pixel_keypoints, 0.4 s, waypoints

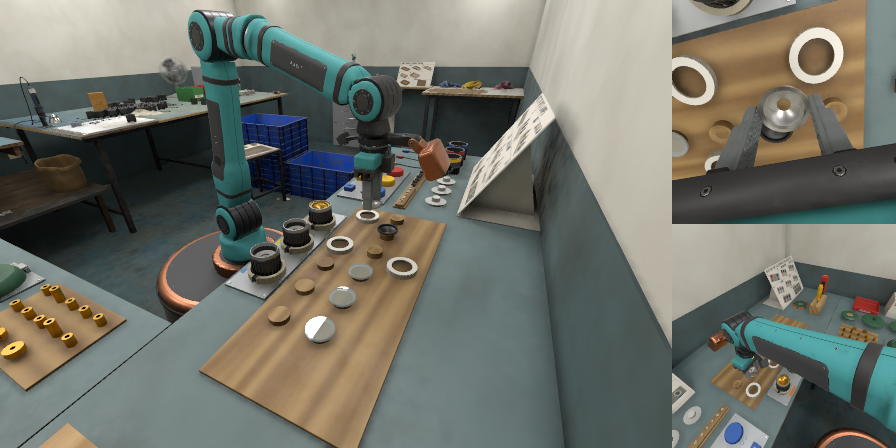R 85 -57 735, 3 87 49, 45 -45 77, 46. Camera 391, -2 -87 -49

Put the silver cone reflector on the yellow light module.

R470385409467474419480459414
